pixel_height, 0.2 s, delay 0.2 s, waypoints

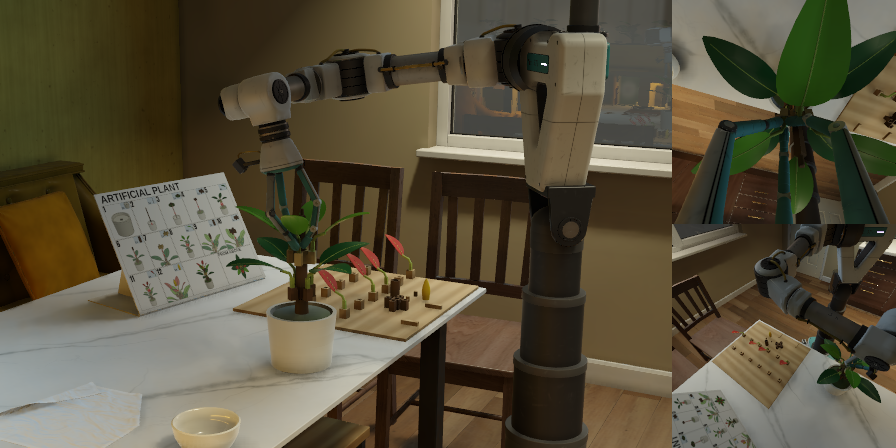R -67 447 1814, 22 97 -11, 65 -6 76, 4, tips 0 -8 199, 8 4 199, -6 4 198. Base. Camera 698, 0 22 98, 100 -1 0

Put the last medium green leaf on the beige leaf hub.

R298243250500500500504t500497500i502501500m498501501 B500501500
